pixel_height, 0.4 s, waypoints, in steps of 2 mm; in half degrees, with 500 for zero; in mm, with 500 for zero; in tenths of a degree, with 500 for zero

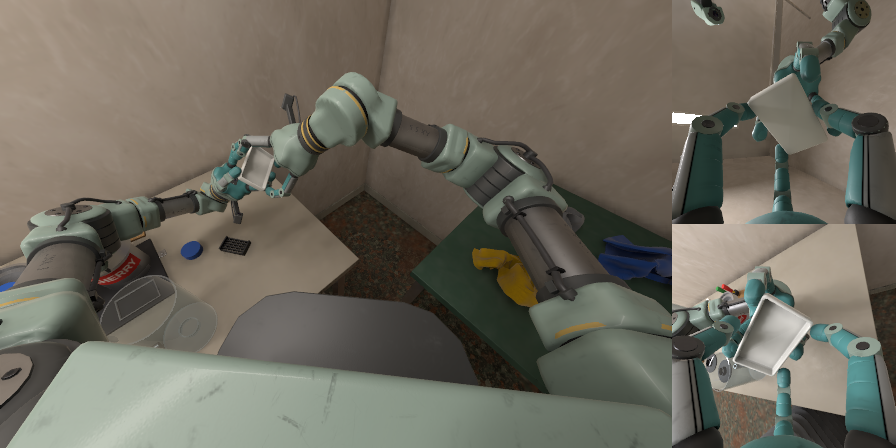R -149 326 377, -71 67 23, 69 72 5, 81, tips 0 -62 147, 37 21 147, -36 21 147. L -178 313 379, 71 -67 -23, 69 72 4, 68, tips 0 44 147, 34 -24 148, -35 -24 148. Base. Camera 1446, 0 81 59, 100 0 0

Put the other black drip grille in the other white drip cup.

R266170560500500500470t500518500i492495500m508495500 L251165567500500500485t500489498i499506500m501505500 B500500500
